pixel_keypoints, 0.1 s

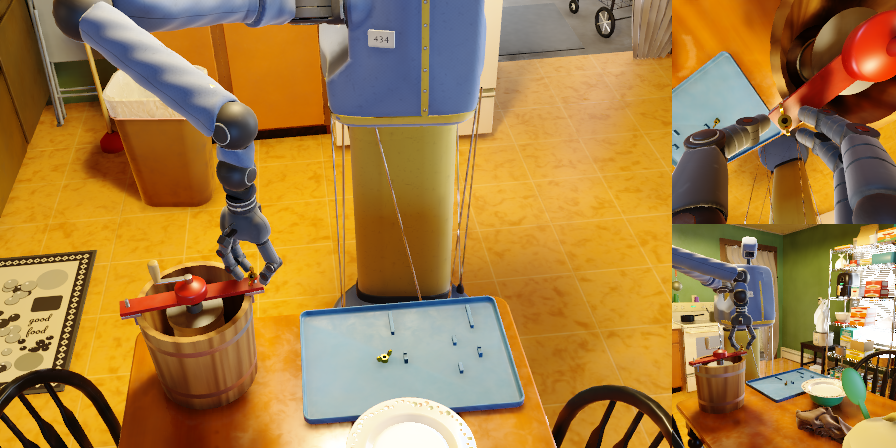R -177 102 1728, 6 78 63, -85 -29 44, 33, tips 0 -29 177, 15 27 178, -15 27 178. Base. Camera 1436, -5 -78 -63

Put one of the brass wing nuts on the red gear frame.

R409505500428577499406563501t500498500i500502500m500502500
